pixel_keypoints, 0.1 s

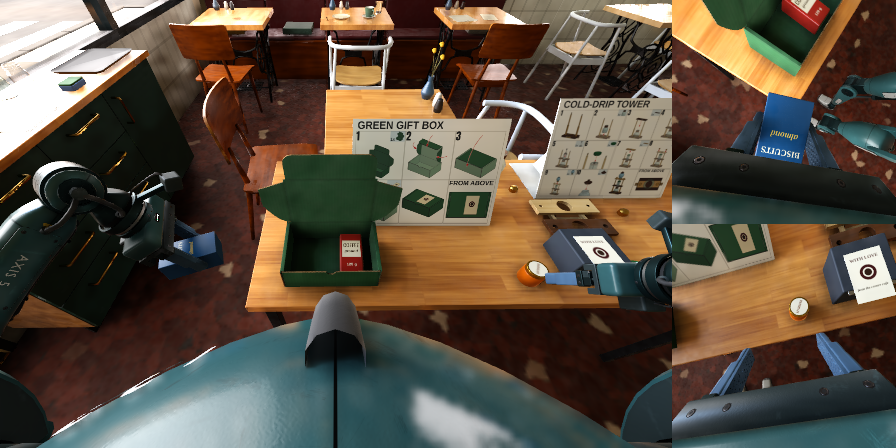R 454 102 491, 1 19 98, 100 0 -1, 88. L -265 54 507, 39 49 78, 35 71 -61, 53. Base. Head 0 50. Camera 618, 0 -64 -77

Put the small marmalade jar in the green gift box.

R802572598709573576762573576 L302494500363560507362522495 B500500500
